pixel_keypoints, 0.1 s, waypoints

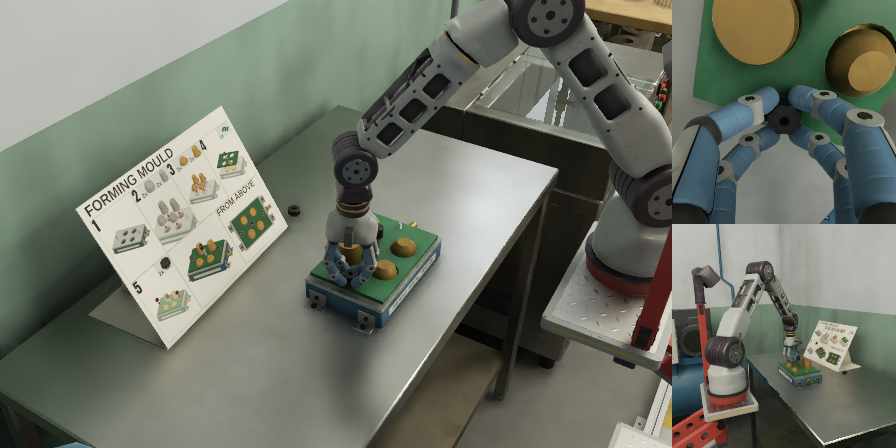R 27 93 1384, -1 80 60, 99 10 -12, 7, tips 18 -11 147, 18 12 147, -18 11 147, -18 -12 147. Base. Camera 981, 0 -80 -60

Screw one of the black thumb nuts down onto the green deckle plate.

R515495500508571499518572500t500504498i500494497m500493497r500506497 B500501500
